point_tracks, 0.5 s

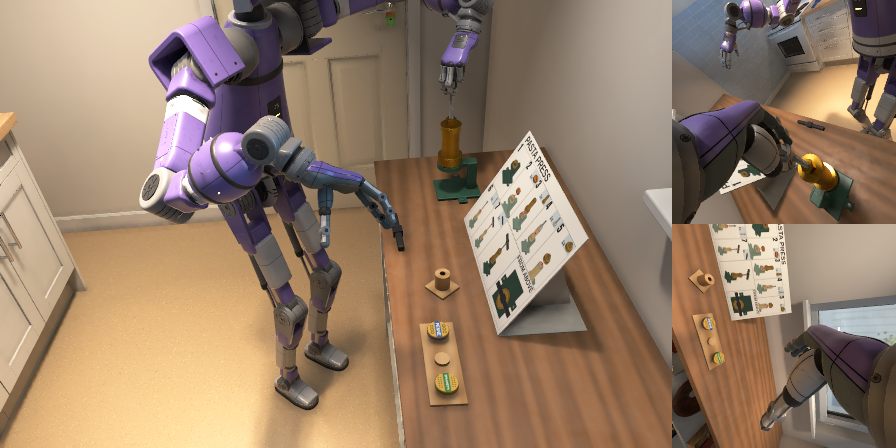R 35 13 1031, 31 95 -9, 93 -28 23, 96, tips 15 -12 123, 21 106 124, 4 106 125, -13 107 122. L 303 -357 1538, 10 79 61, 54 -56 63, 17, tips 16 -31 124, 24 -63 125, 5 -63 125, -10 -42 57. Base. Camera 1014, -9 -79 -61
0: (333.9, 166.3, 1.041)
1: (324.0, 240.2, 1.017)
2: (385.3, 221.3, 1.044)
3: (0.015, -0.012, 0.123)
4: (0.021, 0.106, 0.124)
5: (0.004, 0.106, 0.125)
6: (-0.013, 0.107, 0.122)
10: (452.1, 41.7, 1.465)
11: (454.0, 83.5, 1.549)
12: (448.2, 89.4, 1.526)
13: (0.016, -0.031, 0.124)
14: (0.024, -0.063, 0.125)
15: (0.005, -0.063, 0.125)
16: (-0.010, -0.042, 0.057)
base: (0.000, 0.000, 0.000)

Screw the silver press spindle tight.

0: (333.7, 166.4, 1.041)
1: (324.0, 240.4, 1.017)
2: (385.2, 221.4, 1.043)
10: (452.3, 41.5, 1.463)
11: (455.3, 86.2, 1.535)
12: (446.7, 86.6, 1.537)
13: (0.017, -0.055, 0.115)
14: (0.022, -0.050, 0.120)
15: (0.005, -0.052, 0.120)
16: (-0.010, -0.042, 0.056)
